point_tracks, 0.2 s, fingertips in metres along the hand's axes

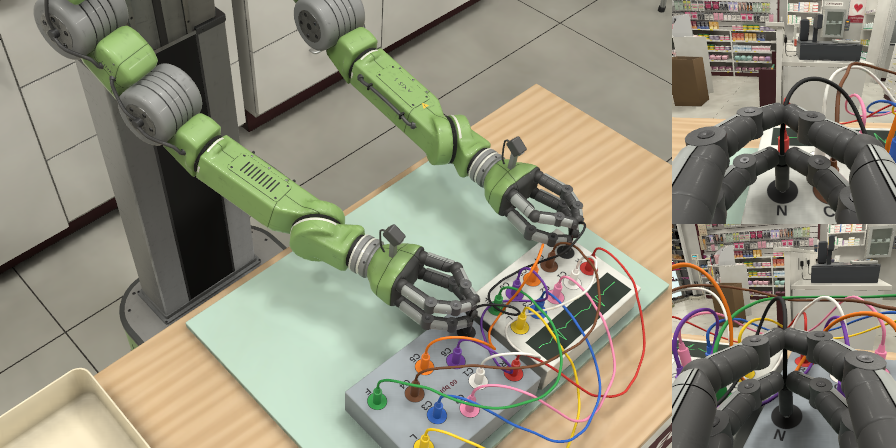R 182 116 1188, 83 42 -36, -55 63 -55, 0, tips 19 -4 146, 18 5 146, -18 8 146, -18 -8 146. L 351 4 1286, 67 57 -48, -74 50 -44, 0, tips 18 5 147, 18 -6 147, -18 -10 146, -18 8 147. Base. Camera 1082, -1 -67 -75
0: (392.1, 268.7, 1.230)
1: (469.6, 301.7, 1.193)
2: (462.9, 311.5, 1.182)
3 thumb: (0.019, -0.004, 0.146)
4 index: (0.018, 0.005, 0.146)
5 middle: (-0.018, 0.008, 0.146)
6 ring: (-0.018, -0.008, 0.146)
10: (507.5, 182.3, 1.343)
11: (564.4, 229.2, 1.281)
12: (572.7, 222.5, 1.290)
13 thumb: (0.018, 0.005, 0.147)
14 index: (0.018, -0.006, 0.147)
15 middle: (-0.018, -0.010, 0.146)
16 ring: (-0.018, 0.008, 0.147)
base: (0.000, 0.000, 0.000)

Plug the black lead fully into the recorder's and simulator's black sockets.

0: (390.3, 275.5, 1.245)
1: (466.7, 308.8, 1.209)
2: (460.1, 318.6, 1.198)
3 thumb: (0.019, 0.018, 0.132)
4 index: (0.018, -0.028, 0.124)
5 middle: (-0.018, -0.026, 0.124)
6 ring: (-0.018, 0.027, 0.123)
10: (505.1, 188.7, 1.358)
11: (560.5, 236.3, 1.296)
12: (568.9, 229.7, 1.305)
13 thumb: (0.018, -0.011, 0.138)
14 index: (0.018, 0.019, 0.133)
15 middle: (-0.018, 0.012, 0.135)
16 ring: (-0.018, -0.015, 0.135)
